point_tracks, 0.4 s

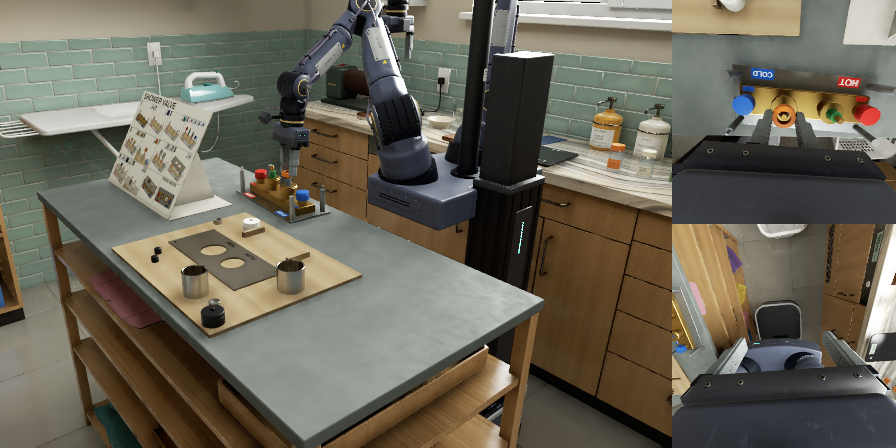R 186 -530 1798, -1 92 38, 76 -24 60, 110. L -128 -146 1537, -9 94 33, -60 -31 74, 32. Base. Camera 563, 1 -92 -38
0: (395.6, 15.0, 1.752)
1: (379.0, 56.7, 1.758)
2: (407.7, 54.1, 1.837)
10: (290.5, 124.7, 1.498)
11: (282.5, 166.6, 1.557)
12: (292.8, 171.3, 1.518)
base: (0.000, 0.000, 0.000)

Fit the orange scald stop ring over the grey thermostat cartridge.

0: (395.6, 15.0, 1.751)
1: (379.1, 56.7, 1.758)
2: (407.8, 54.1, 1.836)
10: (290.5, 125.8, 1.499)
11: (283.4, 168.0, 1.555)
12: (291.9, 172.0, 1.523)
